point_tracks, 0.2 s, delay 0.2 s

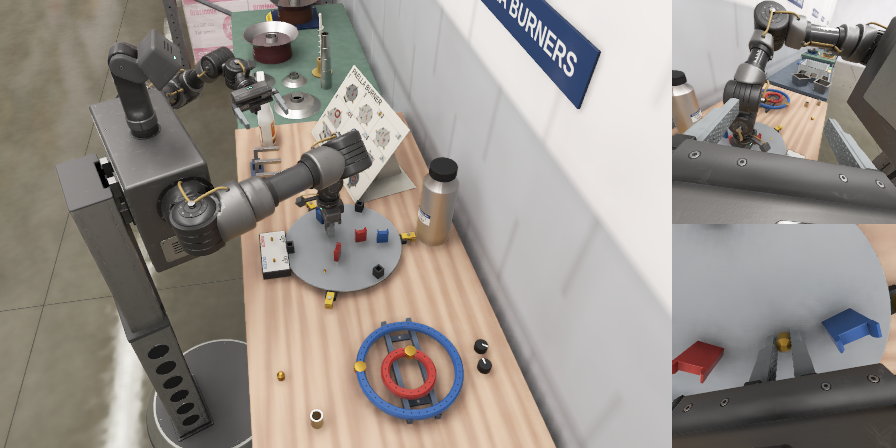R -21 20 1671, 2 71 71, -31 -67 68, 18. L -197 -303 1480, 49 72 -49, -87 40 -28, 110. Base. Camera 2138, -1 -70 -71
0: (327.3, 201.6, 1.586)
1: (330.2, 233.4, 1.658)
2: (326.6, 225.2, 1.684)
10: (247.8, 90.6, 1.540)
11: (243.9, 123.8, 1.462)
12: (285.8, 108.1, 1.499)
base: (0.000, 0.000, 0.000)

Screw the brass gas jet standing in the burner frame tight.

0: (327.6, 201.7, 1.586)
1: (328.1, 231.5, 1.664)
2: (328.7, 227.0, 1.678)
10: (247.8, 90.6, 1.540)
11: (243.9, 123.7, 1.462)
12: (285.8, 108.0, 1.499)
